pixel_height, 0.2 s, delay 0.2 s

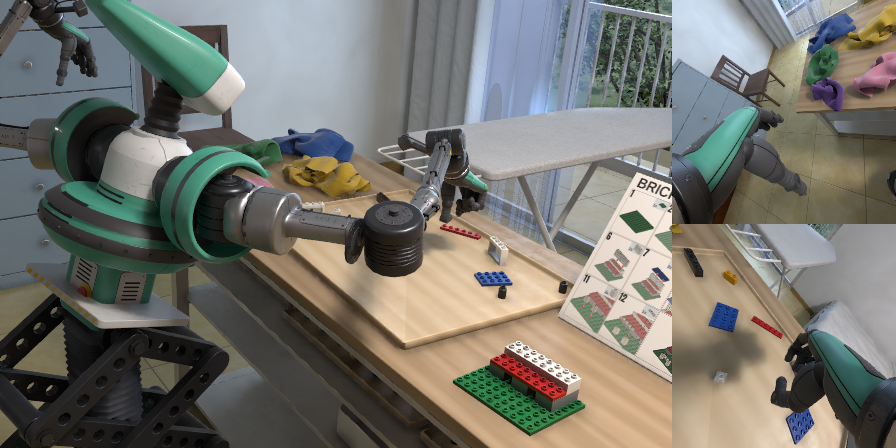R 280 630 1543, -1 100 0, 61 1 79, 15, tips 17 26 106, 17 68 108, 7 44 74, -10 40 66, -21 39 59. L -570 430 1816, -2 100 -1, -35 -1 -94, 96, tips 15 12 123, 21 -106 124, 4 -106 125, -13 -107 122, -28 -104 102. Base. Camera 719, 2 39 92, 100 -5 0

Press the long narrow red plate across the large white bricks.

R455214065501494499501t500500500i500500500m500500500r499501500l500500500 L076075289500500500500 B500500500
